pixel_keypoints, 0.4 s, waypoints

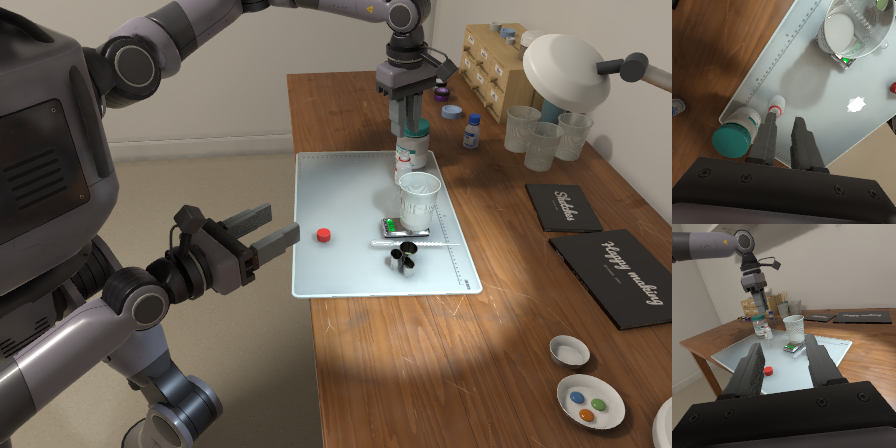R -81 1 761, 73 -41 54, 68 45 -58, 52. L 127 -178 1014, 6 79 61, -86 35 -37, 22. Camera 606, 0 -80 -60

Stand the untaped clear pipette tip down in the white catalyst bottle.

R365558500 L552279448543377463568376440
